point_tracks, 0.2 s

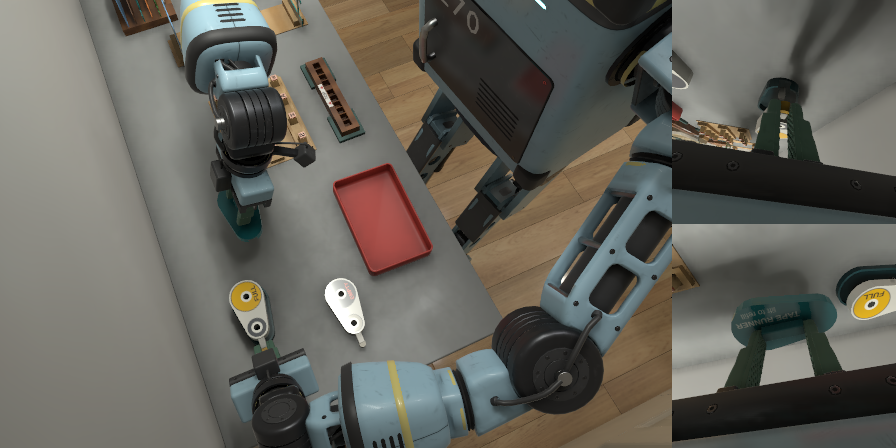R -155 -30 805, -24 49 84, 40 84 -37, 41. L -110 199 787, -25 -23 94, -92 35 -16, 9. Base. Camera 856, 0 -40 -92
0: (244.5, 159.3, 0.704)
1: (231.4, 188.4, 0.816)
2: (243.9, 219.9, 0.794)
10: (275.4, 393.2, 0.674)
11: (255.6, 354.4, 0.784)
12: (273.5, 347.1, 0.789)
base: (0.000, 0.000, 0.000)

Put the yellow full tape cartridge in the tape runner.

0: (244.5, 159.2, 0.704)
1: (232.4, 190.9, 0.814)
2: (242.9, 217.2, 0.795)
10: (277.2, 392.9, 0.683)
11: (260.0, 353.5, 0.795)
12: (272.1, 348.5, 0.798)
